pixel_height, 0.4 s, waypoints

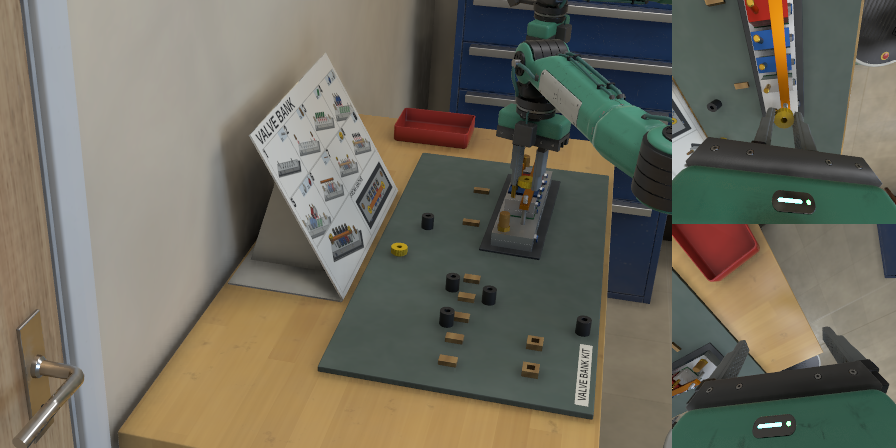R 451 685 2039, 0 100 0, 57 0 82, 110. L 340 712 1564, -1 100 0, 84 1 -55, 27. Base. Camera 837, 1 46 89, 100 -2 0

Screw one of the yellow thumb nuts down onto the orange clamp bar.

R541074151500500500500 L526183116500498499474 B500500500
